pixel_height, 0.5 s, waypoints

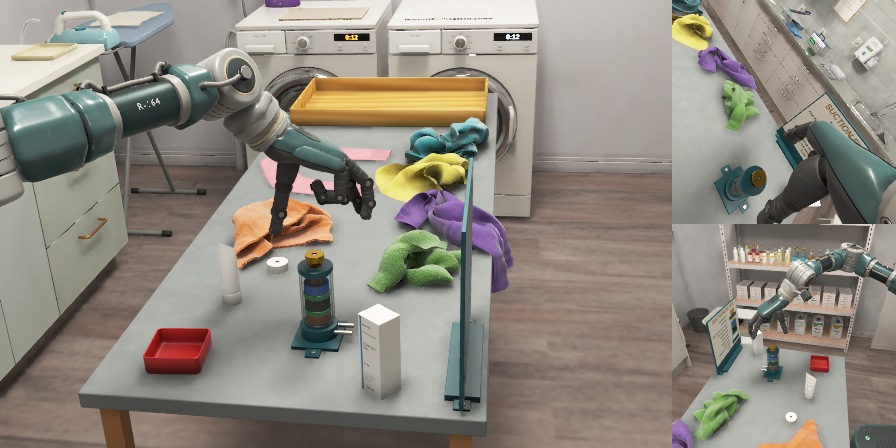R -43 447 1019, 4 100 -1, 95 -4 32, 96, tips 15 -12 123, 23 106 124, 6 106 125, -10 40 67, -21 39 60. Base. Camera 629, -2 41 91, 100 5 0

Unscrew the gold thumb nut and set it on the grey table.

R315219179501504504500t500500500i499500500m499500500r500500500l500500500
